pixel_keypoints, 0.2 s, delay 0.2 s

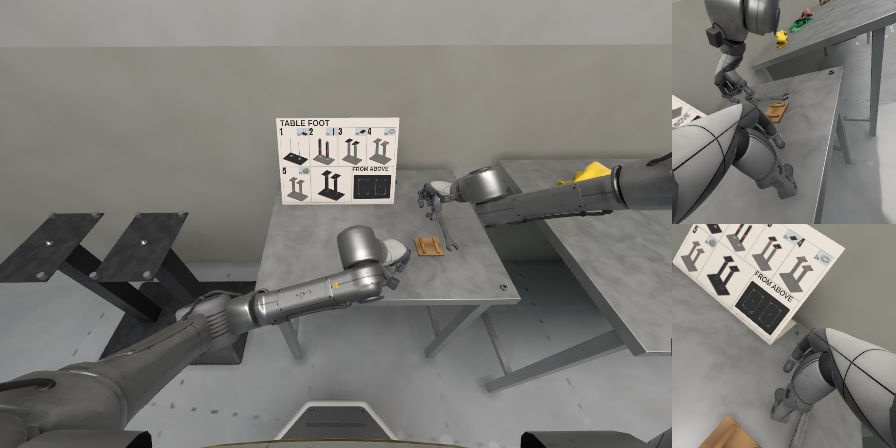R 292 -42 818, -13 65 75, -25 -75 61, 15, tips 16 29 122, 18 73 123, 7 46 80, -11 43 71. L 157 140 671, 12 70 70, -73 54 -42, 15, tips 16 -29 122, 18 -73 123, 7 -47 80, -11 -43 71. Base. Head 0 48. Camera 1403, 0 -67 -75

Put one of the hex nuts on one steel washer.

R603438500t500500501i500500500m500500500r500500500 L559533500552582498562568503t499500500i500500500r500500500 B495400498 E499500
